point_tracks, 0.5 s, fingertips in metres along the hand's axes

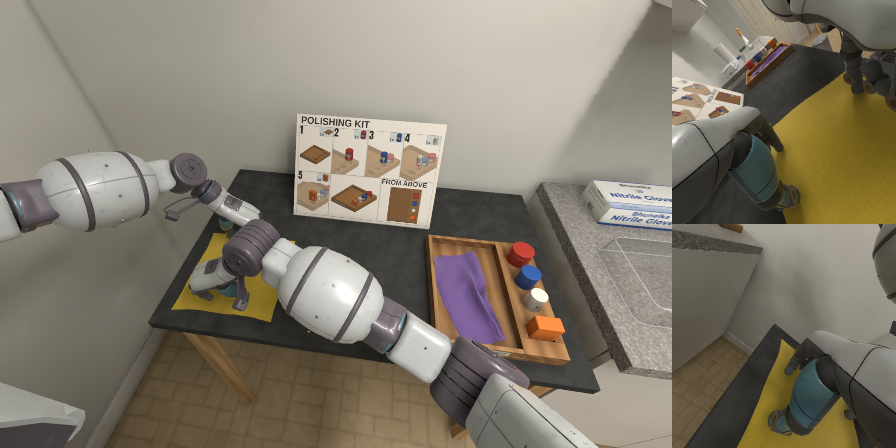R -270 181 743, 1 60 80, -99 -11 10, 44, tips 21 14 153, 21 102 155, 9 54 93. L -244 45 871, 2 61 79, -99 -10 10, 43, tips 21 -14 153, 21 -101 155, 9 -54 93. Base. Head 14 47. Camera 685, 0 -69 -73
0: (207.1, 274.3, 0.647)
1: (236.8, 298.9, 0.740)
2: (211.7, 295.4, 0.747)
3 thumb: (0.021, 0.014, 0.153)
4 index: (0.021, 0.102, 0.155)
5 middle: (0.009, 0.054, 0.093)
10: (238.4, 212.1, 0.775)
11: (239.1, 237.7, 0.874)
12: (260.4, 240.1, 0.867)
13 thumb: (0.021, -0.014, 0.153)
14 index: (0.021, -0.101, 0.155)
15 middle: (0.009, -0.054, 0.093)
base: (0.000, 0.000, 0.000)
head: (0.242, 0.817)

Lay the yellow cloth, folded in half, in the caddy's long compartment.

0: (208.5, 274.9, 0.652)
1: (233.6, 299.1, 0.745)
2: (216.7, 296.8, 0.750)
3 thumb: (0.022, 0.030, 0.152)
4 index: (0.023, 0.088, 0.154)
5 middle: (0.009, 0.053, 0.089)
10: (238.7, 212.6, 0.781)
11: (242.8, 239.0, 0.877)
12: (256.8, 240.6, 0.873)
13 thumb: (0.022, -0.031, 0.152)
14 index: (0.023, -0.086, 0.154)
15 middle: (0.009, -0.053, 0.089)
